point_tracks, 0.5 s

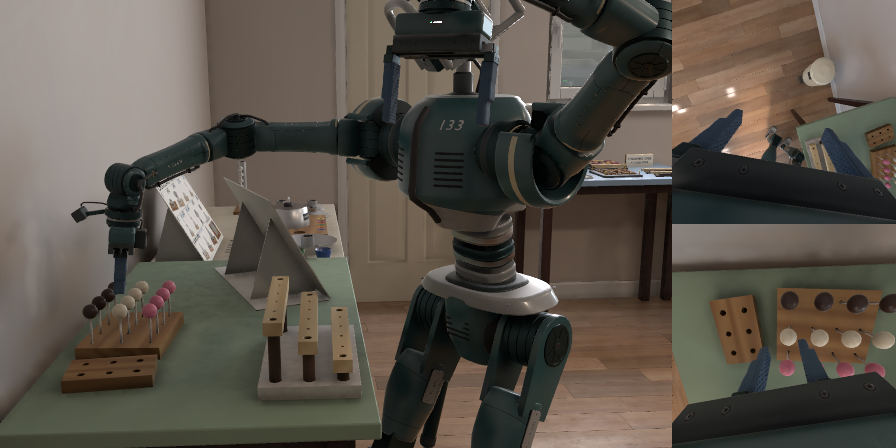R -429 119 1468, -10 98 18, -24 -20 95, 40. L 121 -135 910, -9 100 2, -88 -9 46, 110. Base. Camera 567, -2 -98 -21
0: (122.0, 223.8, 1.447)
1: (118.1, 287.3, 1.440)
2: (119.3, 279.0, 1.497)
10: (443.1, 15.5, 0.907)
11: (385.4, 112.2, 0.939)
12: (485.6, 114.8, 0.880)
base: (0.000, 0.000, 0.000)

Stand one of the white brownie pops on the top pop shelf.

0: (119.3, 227.7, 1.453)
1: (114.0, 290.8, 1.446)
2: (116.4, 282.3, 1.504)
10: (443.3, 15.5, 0.907)
11: (385.5, 112.2, 0.939)
12: (485.7, 114.8, 0.880)
